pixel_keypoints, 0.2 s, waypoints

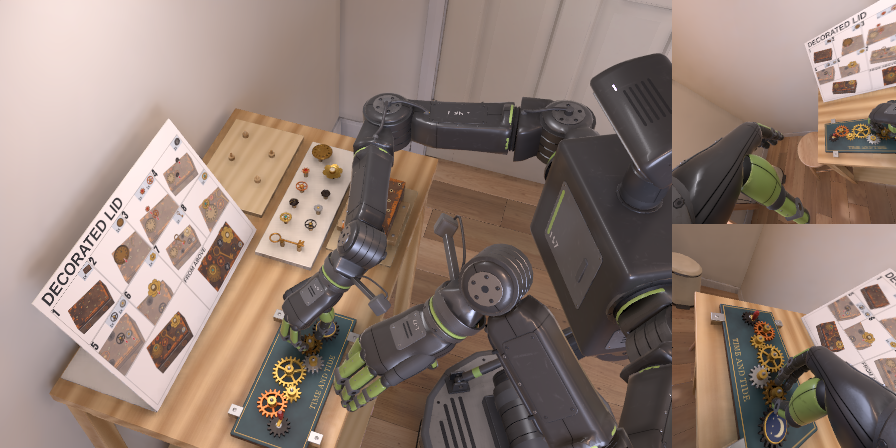R -46 203 1260, 0 64 77, -90 33 -28, 16, tips 14 30 124, 24 61 125, 5 61 125, -10 42 56, -22 42 51. L 66 188 905, 0 63 78, 97 -18 15, 96, tips 15 12 123, 21 -106 124, 4 -106 125, -13 -107 122, -28 -104 102. Base. Camera 1148, 1 -63 -78

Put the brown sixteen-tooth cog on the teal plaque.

R470583459486634464458650460t500494500i500510500m501509500r500498506l501498506 L556646500593704500506732500 B500500500
